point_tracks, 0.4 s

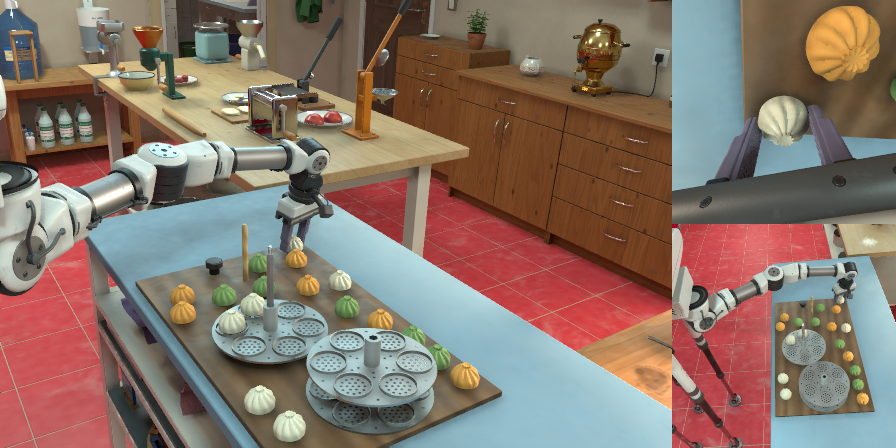R -100 42 1581, -21 84 50, -59 30 -75, 47. Base. Camera 706, 4 -92 -40
0: (301.3, 196.4, 1.521)
1: (301.0, 236.7, 1.606)
2: (282.4, 245.8, 1.556)
base: (0.000, 0.000, 0.000)

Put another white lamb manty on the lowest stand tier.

0: (302.6, 182.9, 1.460)
1: (300.0, 225.6, 1.543)
2: (283.8, 235.1, 1.492)
